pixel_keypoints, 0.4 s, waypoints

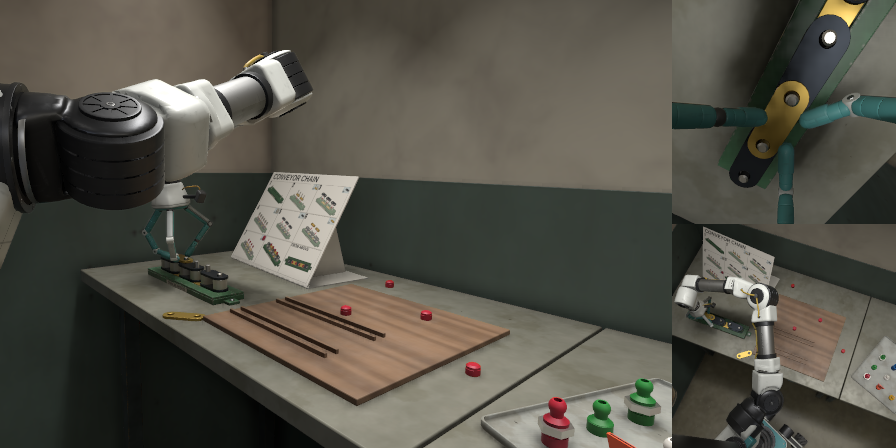R -370 104 1105, 6 98 21, -74 18 -65, 30, tips 0 -23 167, 17 12 166, -17 12 166. Base. Camera 285, 2 -99 -13

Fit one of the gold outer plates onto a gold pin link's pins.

R337493500351564497337569505t500504498i499498499m500498499 B500500500
